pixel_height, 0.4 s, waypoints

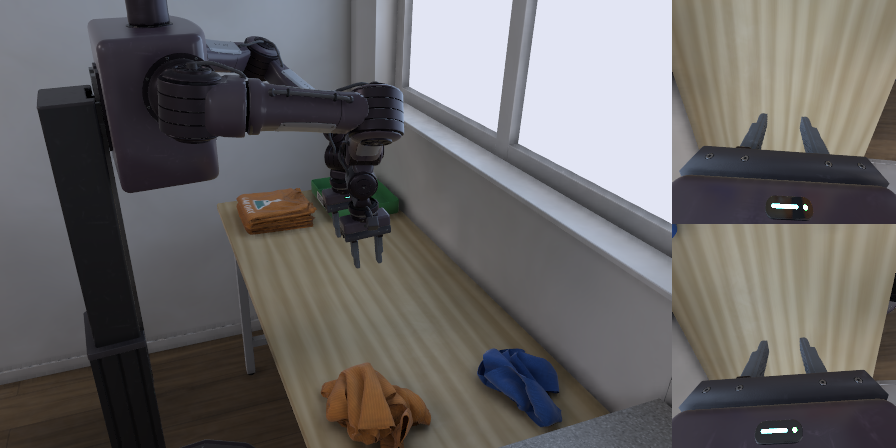R 69 711 1207, 8 100 2, -96 9 -27, 44. L 25 710 1363, 9 100 2, -96 9 -27, 47. Base. Camera 892, -1 45 89, 100 1 0

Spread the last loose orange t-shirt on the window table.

R367259181500500500500 L348229182500500500500 B484402490
